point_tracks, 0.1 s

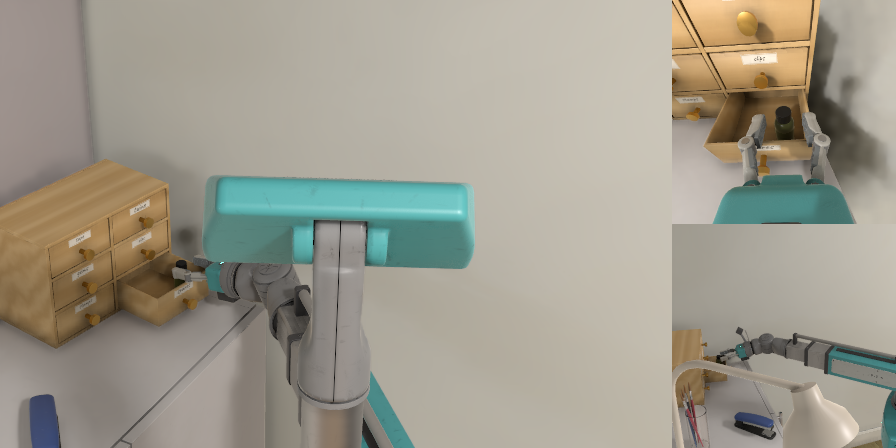R -246 72 1875, -80 -12 59, 59 -38 71, 40. Camera 1864, 3 -87 -49
0: (241.4, 276.6, 1.804)
1: (175.5, 273.2, 1.854)
2: (199.9, 258.7, 1.896)

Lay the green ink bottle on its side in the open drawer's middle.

0: (235.7, 274.6, 1.810)
1: (171.5, 271.0, 1.862)
2: (193.6, 258.0, 1.901)
